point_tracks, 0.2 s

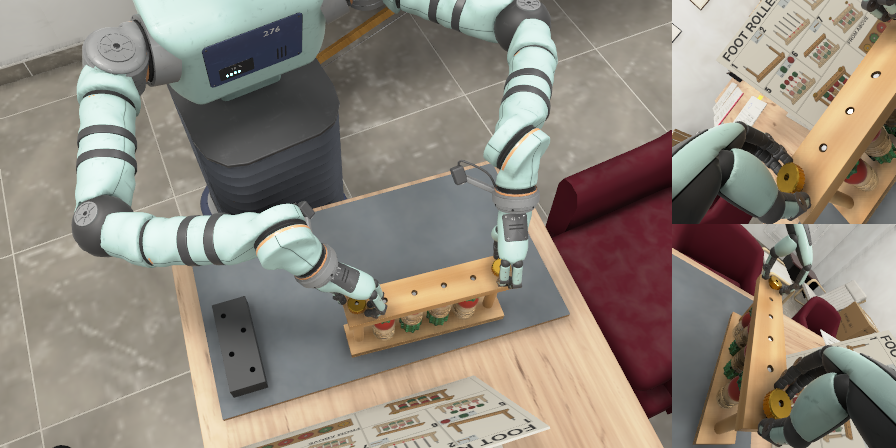R 31 120 984, 4 51 86, 95 24 -19, 30, tips 11 18 104, 18 60 105, 3 61 105. L 256 66 1003, 6 50 87, -8 -86 50, 30, tips 13 -19 104, 18 -63 105, 3 -61 105. Camera 1077, -5 -50 -86
0: (354.5, 266.1, 0.880)
1: (339.9, 297.1, 0.988)
2: (371.5, 305.9, 0.979)
3: (0.011, 0.018, 0.104)
4: (0.018, 0.060, 0.105)
5: (0.003, 0.061, 0.105)
10: (514.1, 227.9, 0.899)
11: (496.6, 251.3, 1.015)
12: (503.3, 280.4, 0.990)
13: (0.013, -0.019, 0.104)
14: (0.018, -0.063, 0.105)
15: (0.003, -0.061, 0.105)

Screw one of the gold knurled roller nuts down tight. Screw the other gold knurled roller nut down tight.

0: (354.4, 267.5, 0.880)
1: (342.8, 304.8, 0.982)
2: (369.9, 300.3, 0.984)
3: (0.012, 0.022, 0.104)
4: (0.018, 0.057, 0.105)
5: (0.003, 0.057, 0.105)
10: (514.4, 227.9, 0.898)
11: (491.4, 256.1, 1.011)
12: (508.8, 276.7, 0.992)
13: (0.013, -0.023, 0.104)
14: (0.018, -0.058, 0.105)
15: (0.003, -0.058, 0.105)
